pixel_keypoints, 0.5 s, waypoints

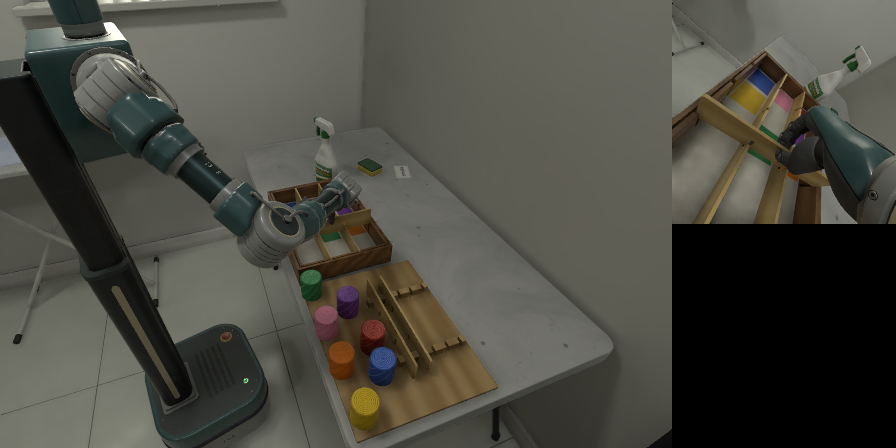R -19 -14 1138, 5 71 70, -35 -65 68, 0, tips 13 39 124, 20 53 125, 7 54 125, -10 43 56, -22 41 51. Base. Camera 815, 0 -78 -63

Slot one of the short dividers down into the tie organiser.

R491452509495499508493493508t505532484i499482492m498484491r500500499l500500499 B500500500
